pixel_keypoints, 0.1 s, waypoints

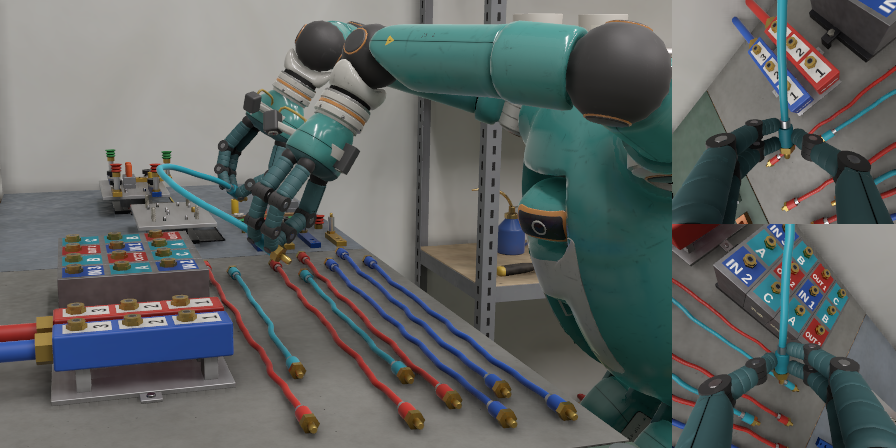R -146 -57 1358, -53 84 9, -75 -51 41, 8, tips 0 -15 144, 12 10 146, -12 10 146. L -73 15 1038, -50 87 -4, 37 26 89, 9, tips 0 15 144, 12 -12 146, -12 -10 145. Base. Camera 395, 0 -98 -20

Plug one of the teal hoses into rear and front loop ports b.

R434329514391433506382423505t500532481i500474486m500473485 L471371523412500522406495530t500479489i500518491m500517492 B500500500
